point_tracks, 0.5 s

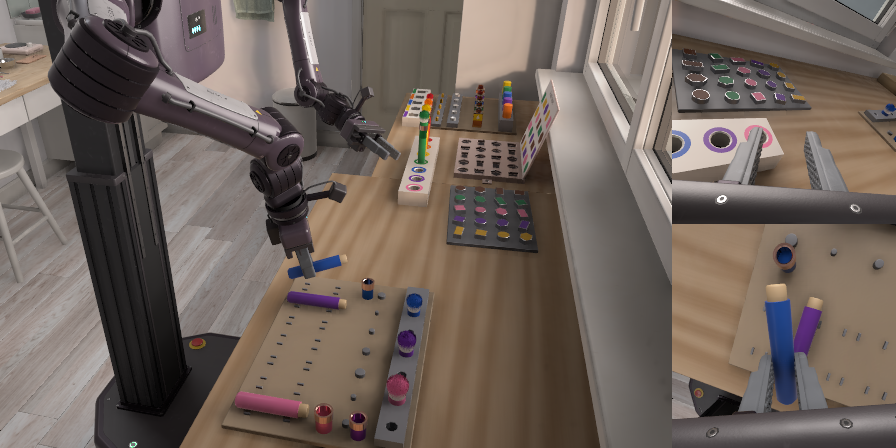R -50 75 1091, 21 76 61, 16 59 -79, 19. L 128 -168 1472, 65 61 -46, -63 8 -77, 38. Base. Camera 692, 0 -87 -50
0: (289.5, 213.2, 1.018)
1: (305.5, 258.4, 1.106)
2: (308.1, 272.4, 1.076)
10: (355.4, 126.6, 1.528)
11: (381.6, 153.0, 1.450)
12: (395.1, 153.3, 1.495)
base: (0.000, 0.000, 0.000)

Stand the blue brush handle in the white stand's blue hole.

0: (292.3, 186.7, 1.075)
1: (316.3, 227.2, 1.163)
2: (320.8, 232.8, 1.149)
10: (346.3, 141.8, 1.461)
11: (360.7, 163.6, 1.359)
12: (378.4, 171.5, 1.396)
